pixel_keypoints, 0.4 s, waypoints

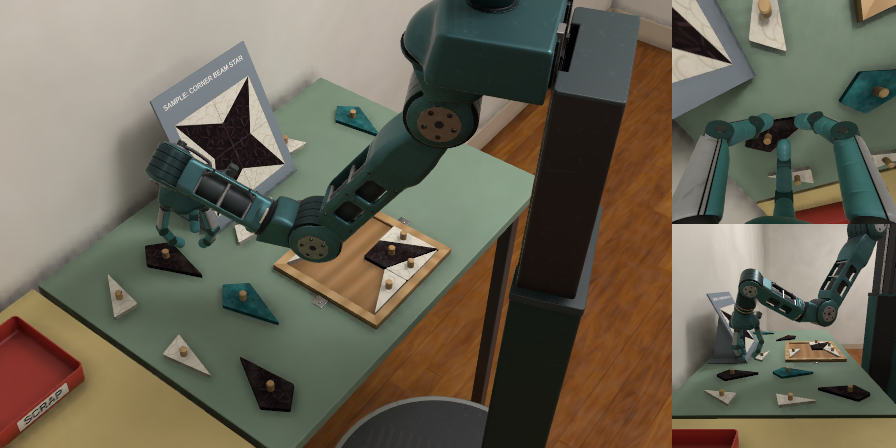R -266 22 1740, 1 72 70, -3 70 -72, 31, tips 0 -24 153, 20 12 153, -21 12 153. Base. Camera 1290, 0 -72 -69

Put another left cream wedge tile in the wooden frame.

R277506464292563466284593465t500500500i499499500m500500500 B500500500
